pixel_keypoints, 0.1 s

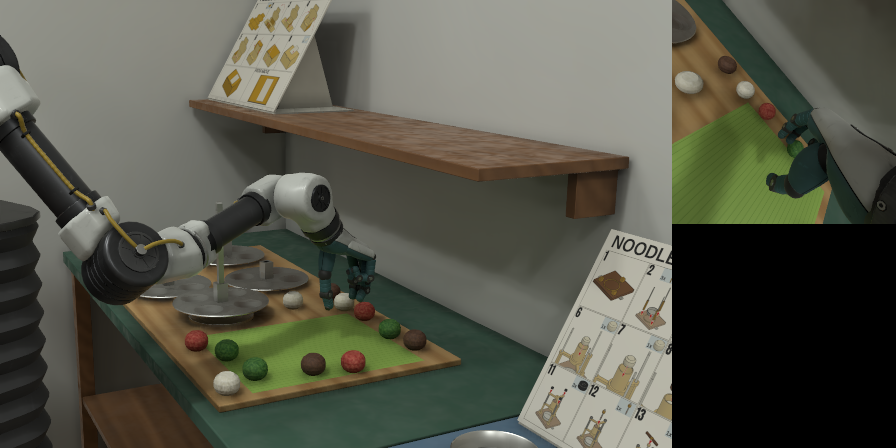R 12 127 1525, 0 97 24, 70 -17 70, 53, tips 15 13 124, 24 81 126, 6 80 125, -10 40 66, -21 39 60. Base. Camera 540, 1 -98 -22

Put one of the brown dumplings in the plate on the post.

R525512497521623489545607489t500500500i500500500m500501500r500500500l500500500 B500500500
